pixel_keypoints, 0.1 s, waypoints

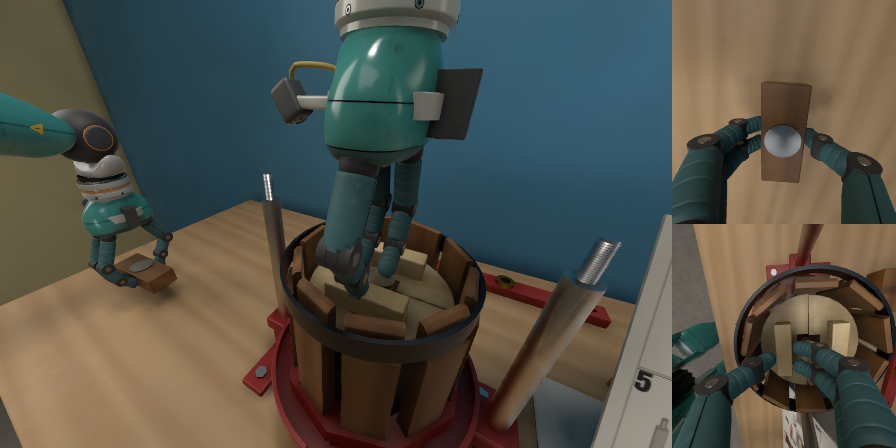R 24 35 191, -3 89 45, 49 -38 78, 18, tips 0 -17 144, 12 18 146, -12 18 146. L -359 84 450, -1 88 47, 42 -42 80, 37, tips 0 27 145, 12 -28 146, -12 -28 147. Base. Head 0 28. Camera 345, 0 -88 -47

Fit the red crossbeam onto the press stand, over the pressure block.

R563273516532549522547520502t500500500i500500500m500500500 L264464427308549428282570445t500469486i500527490m500527490 B500500500 E500498
